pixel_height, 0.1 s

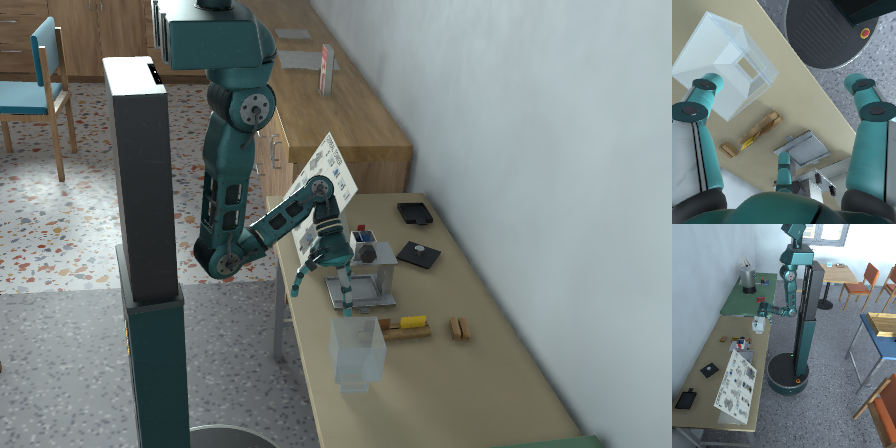R 62 905 1196, 4 100 -8, -49 9 87, 148, tips 0 -82 153, 71 41 153, -72 41 152. Base. Camera 1114, 4 51 86, 100 -8 0

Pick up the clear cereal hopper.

R329292208500500500500t500500500i501500500m500500500
